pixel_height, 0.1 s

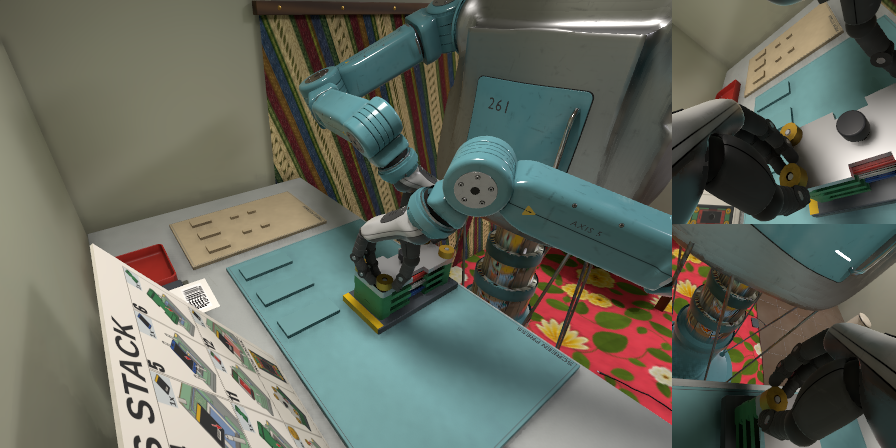R 158 345 536, 0 100 -1, 100 0 -2, 23, tips 15 28 124, 24 67 125, 6 66 125. L 75 345 412, 1 100 -1, 84 -1 -55, 23, tips 15 -28 125, 24 -66 125, 6 -65 125. Base. Camera 443, 0 52 86, 100 0 0

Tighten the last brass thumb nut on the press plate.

R422232098501475499496t500504499i499498499m500499499 L384276100501475501498t500499500i500502500m501500500
